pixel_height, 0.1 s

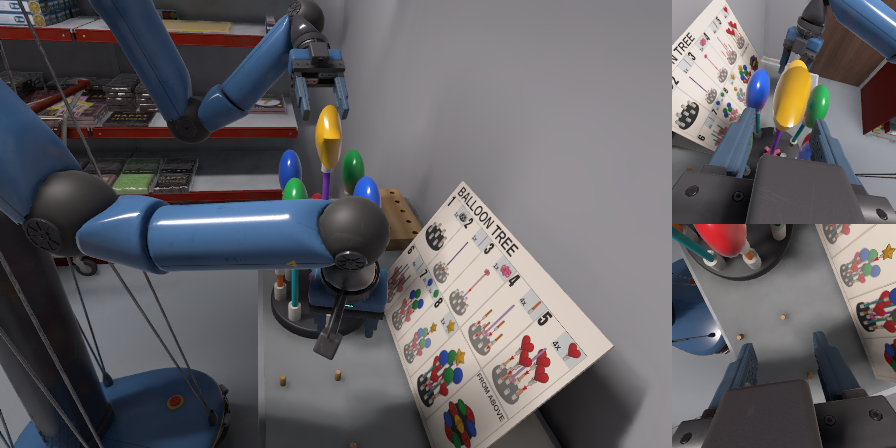R 39 443 437, 4 94 35, 100 0 -9, 58. L -7 218 725, 21 54 -82, -97 0 -25, 58. Base. Camera 622, 3 53 85, 100 -6 0

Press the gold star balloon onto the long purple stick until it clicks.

R344322180500500500500 L320096414492484498500 B500500500
